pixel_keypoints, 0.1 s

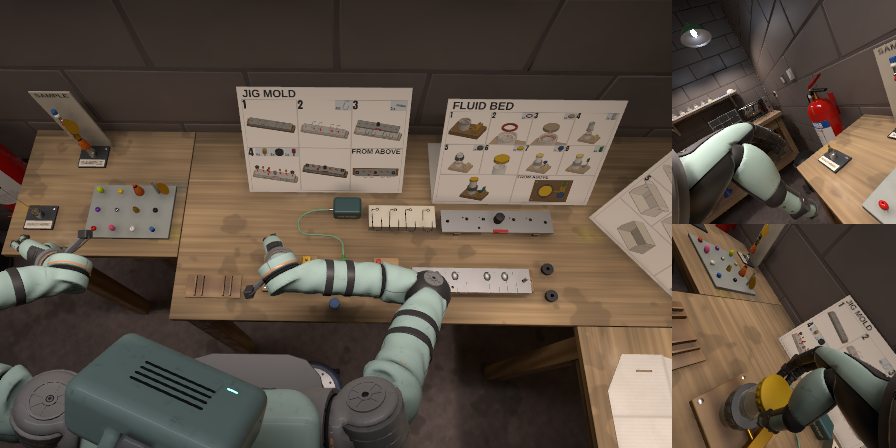R -138 79 1108, 4 37 93, -30 -88 36, 41, tips 13 9 105, 20 62 105, 5 63 105. L -651 48 1064, -26 -6 96, 93 27 26, 72, tips 13 3 105, 19 -82 106, 5 -82 105. Base. Camera 1187, 0 -38 -93

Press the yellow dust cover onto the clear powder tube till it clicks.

R432524505443564507438536502t500530493i498485496m500484495 L191540500t500500500i500500500m500500500 B500500500
